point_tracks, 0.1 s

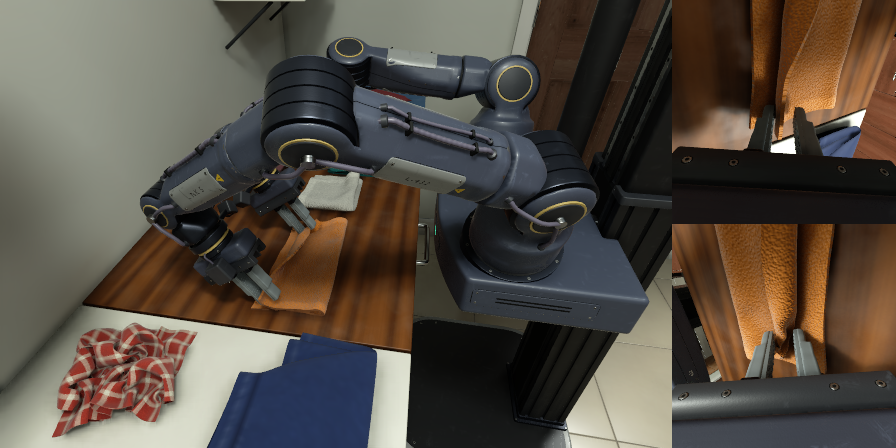R -66 3 861, 59 71 39, -79 38 49, 20. L -120 122 706, 58 71 40, 79 -37 -49, 20. Base. Camera 1349, -3 -80 -61
0: (267.2, 182.1, 0.813)
1: (311.2, 220.9, 0.851)
2: (297.0, 228.0, 0.871)
10: (218.1, 245.9, 0.658)
11: (274.4, 290.0, 0.696)
12: (258.1, 296.6, 0.716)
base: (0.000, 0.000, 0.000)

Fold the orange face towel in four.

0: (262.4, 180.4, 0.814)
1: (306.6, 219.3, 0.851)
2: (292.5, 226.4, 0.871)
10: (212.1, 243.2, 0.659)
11: (268.7, 287.4, 0.696)
12: (252.6, 294.2, 0.716)
